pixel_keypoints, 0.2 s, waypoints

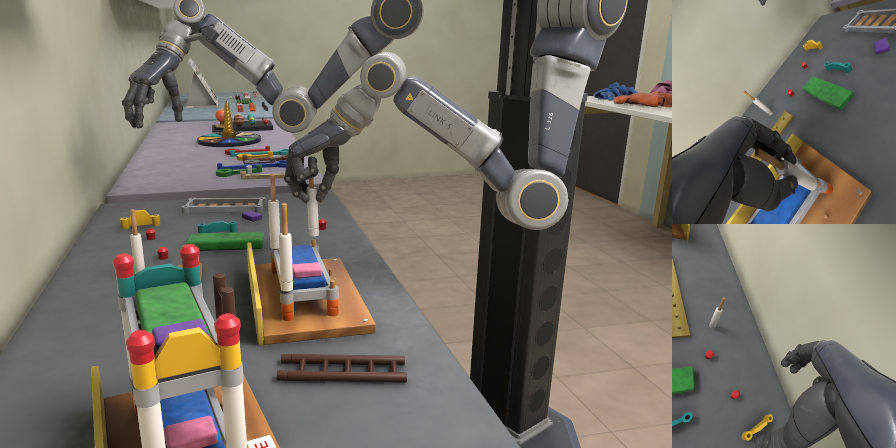R -374 -222 1226, 0 95 32, -62 25 -74, 87, tips 15 -4 124, 24 98 125, 6 98 125, -10 41 66, -21 39 60. L -39 -52 1009, -3 95 33, 97 10 -20, 8, tips 15 -36 124, 25 -60 125, 6 -58 125, -10 -43 56, -22 -42 51. Base. Camera 426, -1 -95 -32

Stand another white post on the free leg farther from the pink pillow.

R317253500344337502299346498t500500500m500500500r500500500l500500500 L478353501482456502471455500t501482493i497512496m500508496r500500500l501501501 B500500500
